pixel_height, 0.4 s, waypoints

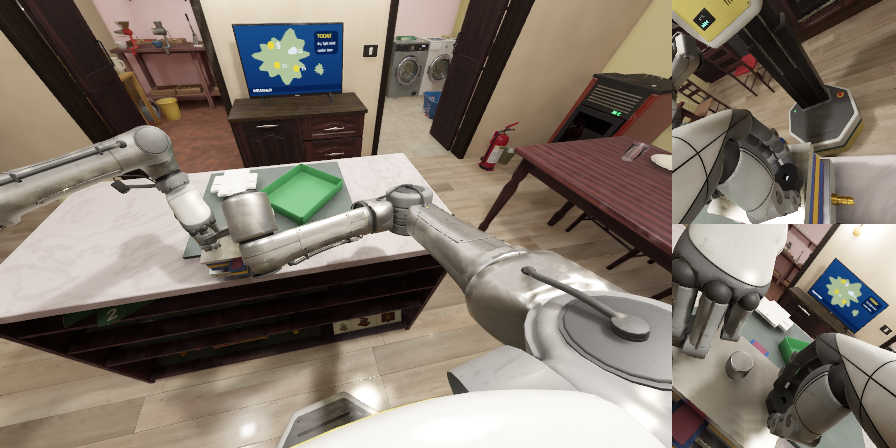R -200 450 402, -2 99 15, -31 -15 94, 26, tips 15 30 134, 26 73 135, 6 72 135, -11 44 70. L -333 450 377, -3 99 15, -69 -13 72, 25, tips 15 -28 134, 26 -71 135, 6 -70 134, -11 -44 70. Base. Head -19 46. Camera 570, 0 72 69, 100 0 0

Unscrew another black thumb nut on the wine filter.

R260232120502407487484t505541482i497477492m500479491r500500495 L207239120503406486484t504461484i498519493m500517493r500500495 B500500500 E500500
